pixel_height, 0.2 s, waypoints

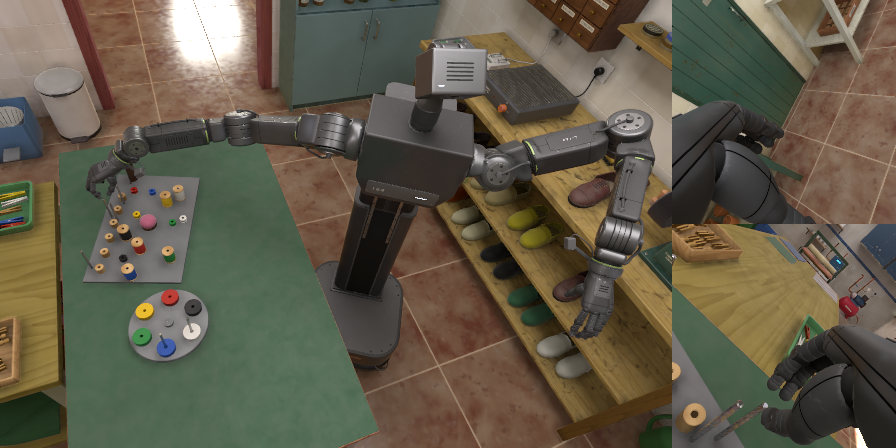R -561 1034 832, -18 98 -9, -87 -20 -44, 13, tips 12 27 104, 20 52 105, 6 52 105, -8 34 55, -18 33 50. L 639 822 421, 0 100 0, 18 0 98, 81, tips 13 10 103, 18 -89 104, 3 -90 105, -11 -90 102, -24 -88 86. Base. Camera 1156, 10 79 60, 99 -12 0

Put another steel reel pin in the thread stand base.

R102192121500501500500t500500500i500501500m500500500r500500500l500500500 L571312334 B500500500
